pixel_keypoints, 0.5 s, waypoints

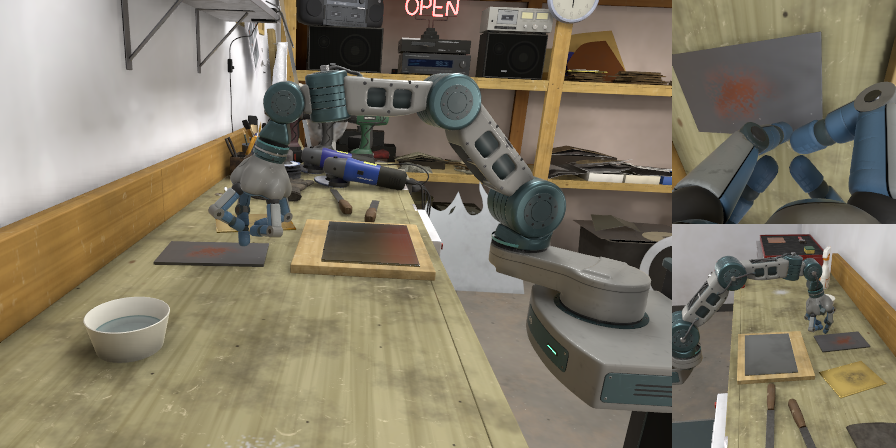R -169 26 920, -31 90 29, 62 43 -66, 2, tips 0 -1 158, 20 0 124, 0 21 125, -21 0 125. Camera 337, 4 -96 -28

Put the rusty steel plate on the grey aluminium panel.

R410422597387494597390501602t500501500i500500500m500500500r500500500
